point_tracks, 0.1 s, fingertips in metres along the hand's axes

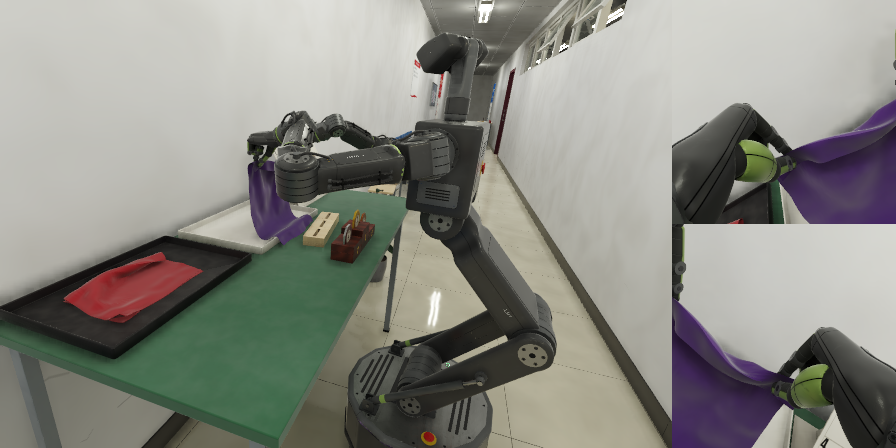R -190 -236 1290, -50 83 25, -85 -52 3, 0, tips 15 38 125, 16 53 126, 6 45 63, -11 43 56, -22 42 51. L -247 -196 1128, -39 72 57, 80 57 -18, 0, tips 15 -40 125, 16 -55 126, 6 -45 63, -10 -43 56, -22 -42 51. Base. Camera 1235, 6 -94 -33
0: (298.3, 128.1, 1.260)
1: (284.9, 159.2, 1.290)
2: (280.2, 156.3, 1.291)
3 thumb: (0.015, 0.038, 0.125)
4 index: (0.016, 0.053, 0.126)
5 middle: (0.006, 0.045, 0.063)
6 ring: (-0.011, 0.043, 0.056)
7 little: (-0.022, 0.042, 0.051)
10: (267.7, 127.7, 1.060)
11: (259.4, 162.6, 1.126)
12: (254.6, 159.2, 1.130)
13 thumb: (0.015, -0.040, 0.125)
14 index: (0.016, -0.055, 0.126)
15 middle: (0.006, -0.045, 0.063)
16 ring: (-0.010, -0.043, 0.056)
17 little: (-0.022, -0.042, 0.051)
base: (0.000, 0.000, 0.000)

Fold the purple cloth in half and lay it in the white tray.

0: (293.5, 133.4, 1.273)
1: (280.5, 164.2, 1.302)
2: (275.9, 161.4, 1.303)
3 thumb: (0.016, 0.054, 0.120)
4 index: (0.019, 0.038, 0.120)
6 ring: (-0.011, 0.043, 0.055)
10: (261.8, 134.0, 1.071)
11: (254.5, 168.4, 1.138)
12: (249.7, 165.1, 1.142)
13 thumb: (0.016, -0.055, 0.120)
14 index: (0.018, -0.040, 0.121)
15 middle: (0.006, -0.044, 0.063)
17 little: (-0.022, -0.041, 0.051)
